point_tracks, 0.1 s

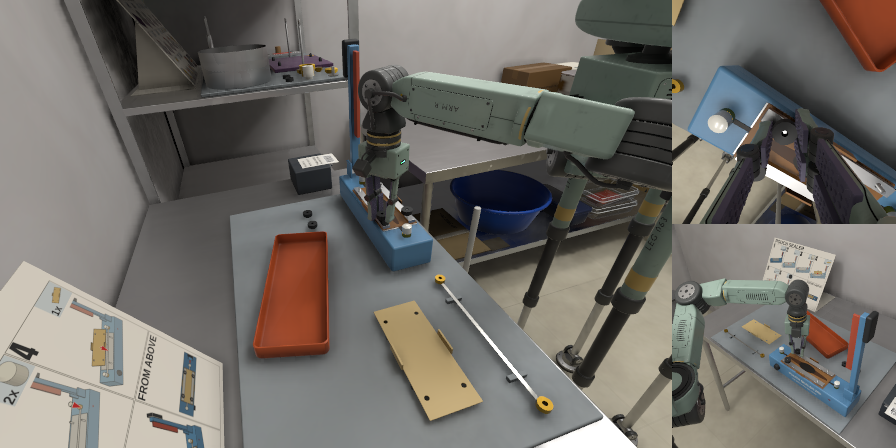R 99 -27 710, 6 83 55, -77 -31 56, 22. Base. Camera 1281, -6 -83 -55
0: (382.5, 156.7, 0.644)
1: (390.2, 213.1, 0.698)
2: (373.4, 207.4, 0.721)
base: (0.000, 0.000, 0.000)

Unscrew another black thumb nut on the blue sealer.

0: (381.9, 156.4, 0.644)
1: (385.9, 210.2, 0.708)
2: (376.4, 209.7, 0.712)
